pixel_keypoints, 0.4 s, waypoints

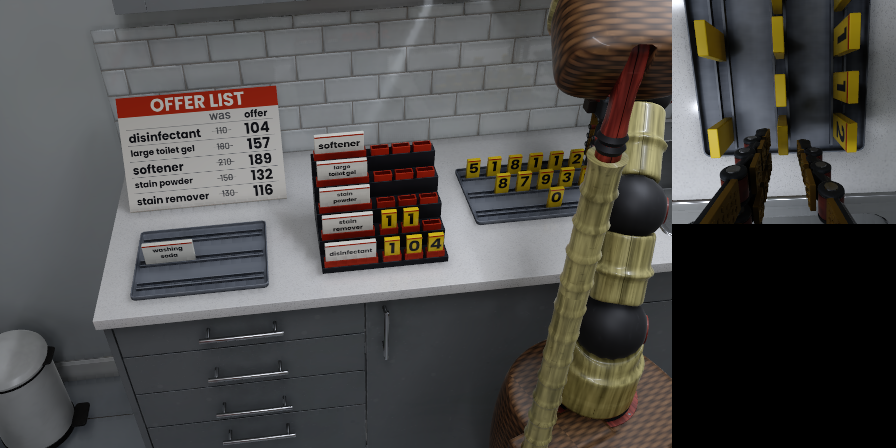R 670 -188 1827, 2 77 63, -11 -63 77, 26. Base. Camera 1142, -3 -77 -63

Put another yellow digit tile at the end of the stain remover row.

R759361519753426519746410519 B500500500
